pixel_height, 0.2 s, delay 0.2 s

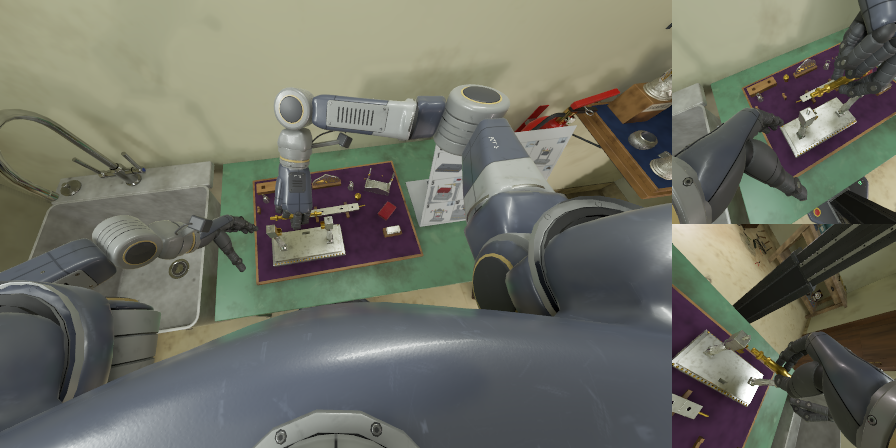R -98 501 238, -29 96 0, 16 5 -99, 10, tips 15 40 124, 24 65 125, 7 65 125, -10 41 58, -22 41 53. L -223 544 165, 44 85 -27, 1 -30 -95, 96, tips 15 12 123, 21 -106 124, 4 -106 125, -13 -107 122, -28 -104 102. Base. Head -9 67. Camera 752, 0 92 38, 100 0 0

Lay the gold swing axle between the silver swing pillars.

R296219244495500500490t500506498i499497499m500497499r500499500l500500500 L246245208t500500500 E500500
